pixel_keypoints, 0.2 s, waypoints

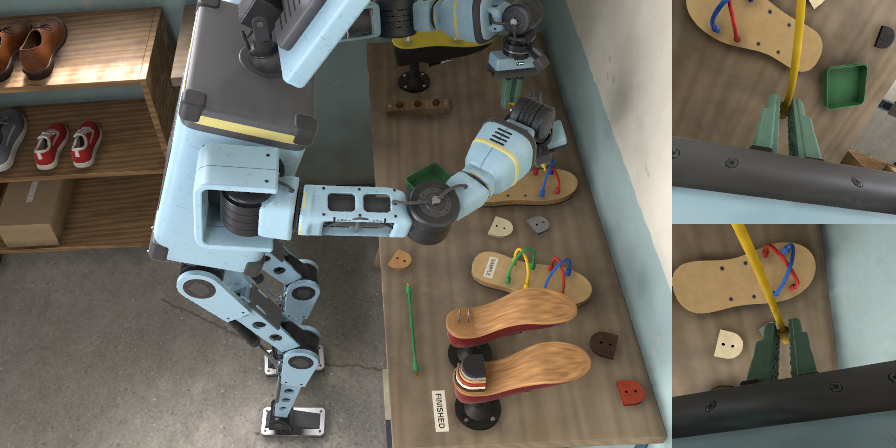R 459 -143 1723, 34 33 88, 93 -27 -25, 12. L 403 -284 1803, -1 81 59, -97 13 -20, 10. Base. Camera 1440, -7 -65 -76

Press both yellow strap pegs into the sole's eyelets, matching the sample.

R698369500699405499708401501 L678245500667317501675316499 B500500500
